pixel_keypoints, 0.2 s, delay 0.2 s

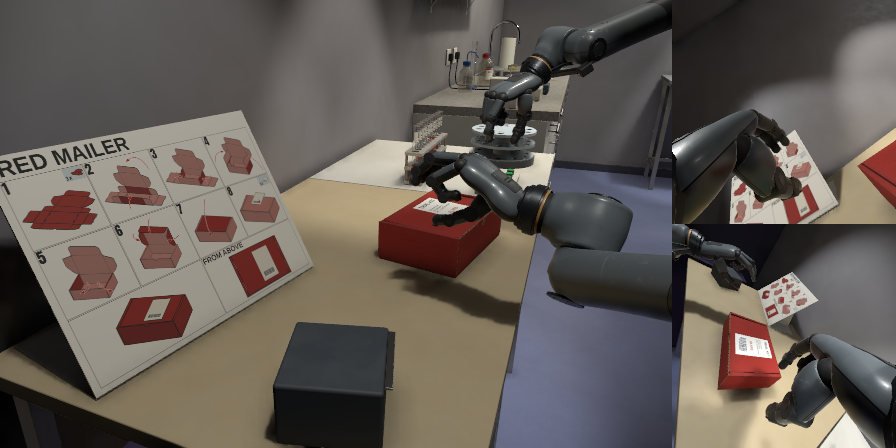R 339 -181 1065, -15 94 30, -92 -3 -38, 35, tips 17 12 123, 27 81 125, 6 44 75, -13 40 66. L 141 -38 760, -71 30 64, 41 91 3, 50, tips 17 -14 124, 27 -80 125, 6 -80 125, -13 -41 66. Base. Camera 404, -1 -93 -36

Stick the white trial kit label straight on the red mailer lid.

done
